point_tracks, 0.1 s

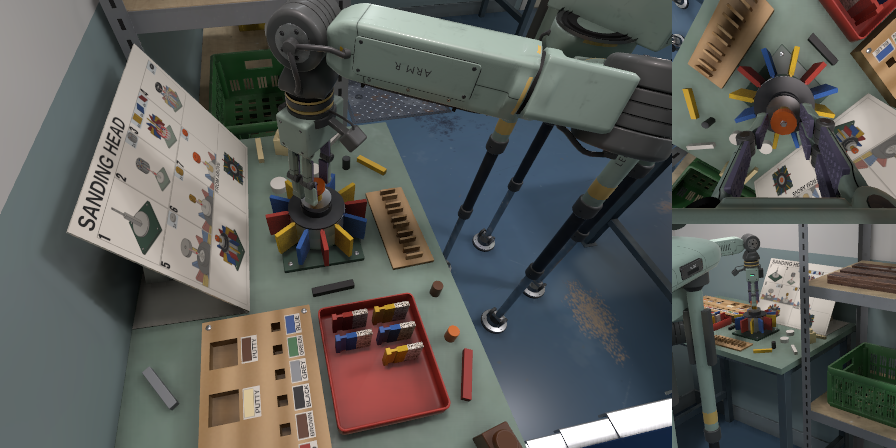R -35 -69 610, 0 61 79, -59 64 -49, 40. Base. Camera 1392, 0 -61 -79
0: (310.4, 121.1, 0.515)
1: (325.1, 170.9, 0.625)
2: (302.5, 192.0, 0.595)
base: (0.000, 0.000, 0.000)

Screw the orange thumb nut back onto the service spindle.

0: (310.4, 121.3, 0.515)
1: (322.4, 174.9, 0.619)
2: (305.6, 187.9, 0.601)
